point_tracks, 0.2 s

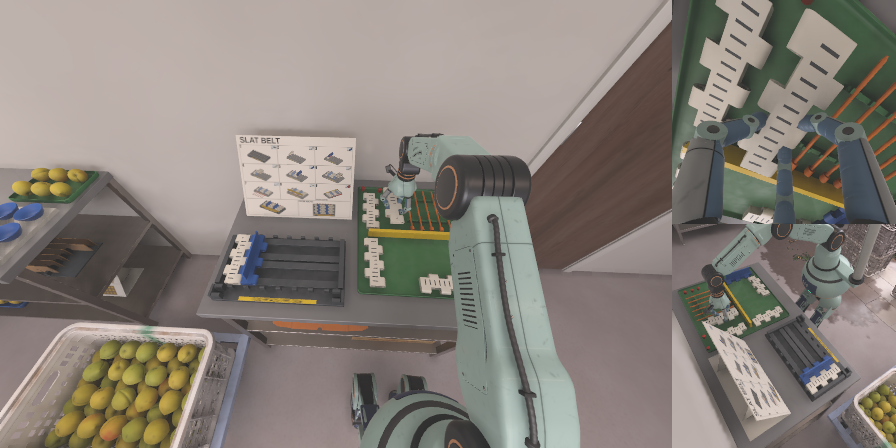R 230 -68 859, 0 60 80, 100 5 -4, 36, tips 0 -30 147, 21 13 145, -21 13 145. Base. Head 2 53. Camera 1498, 0 -61 -80
0: (402.5, 181.8, 0.763)
1: (387.6, 204.9, 0.860)
2: (402.4, 205.5, 0.858)
3: (0.000, -0.030, 0.147)
4: (0.021, 0.013, 0.145)
5: (-0.021, 0.013, 0.145)
base: (0.000, 0.000, 0.000)
head: (0.040, 0.919)

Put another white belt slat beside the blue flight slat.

0: (396.8, 182.9, 0.724)
1: (383.8, 207.2, 0.820)
2: (395.3, 207.7, 0.819)
3: (0.000, -0.012, 0.140)
4: (0.010, -0.001, 0.138)
5: (-0.009, 0.000, 0.139)
